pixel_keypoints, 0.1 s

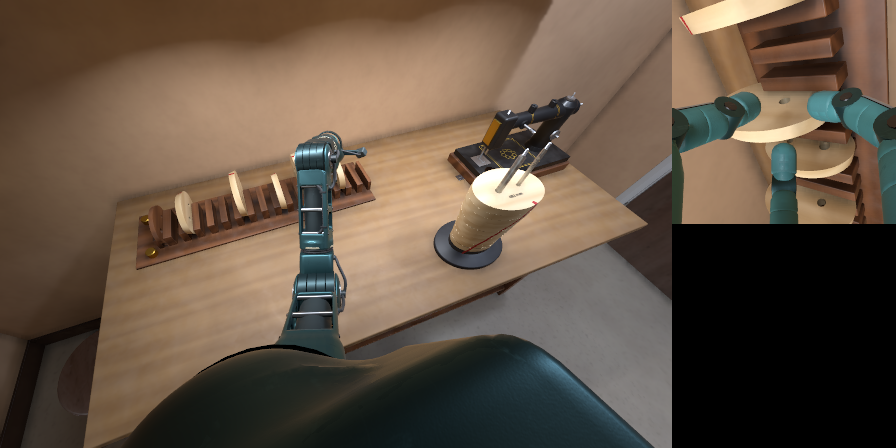R -44 -159 769, -15 13 98, -46 87 -18, 37, tips 0 -26 152, 23 13 153, -23 13 153. Base. Head -36 54. Camera 695, 0 -59 -81

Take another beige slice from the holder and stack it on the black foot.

R471383535473398531467427525t500500500i500500500m500500500 B500500500
